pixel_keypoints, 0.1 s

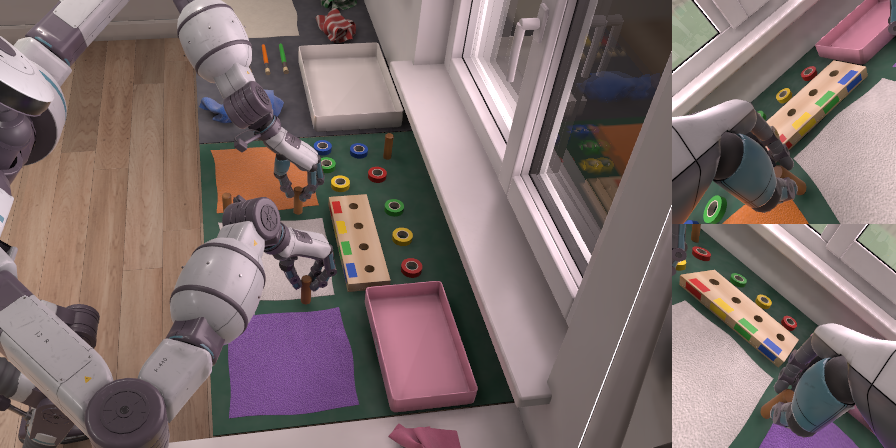R -64 118 1623, -4 72 69, 94 -20 27, 12, tips 22 40 153, 30 74 154, 6 72 155. L -92 -76 1829, -4 72 69, -99 -10 4, 12, tips 22 -41 153, 30 -73 154, 5 -74 155. Base. Camera 1287, 4 -72 -69

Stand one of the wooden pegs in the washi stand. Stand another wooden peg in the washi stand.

R473507490467570491476566490t500509497i499495499m500496498 L462380491458439491466441492t500491498i499504499m501504498 B500500500
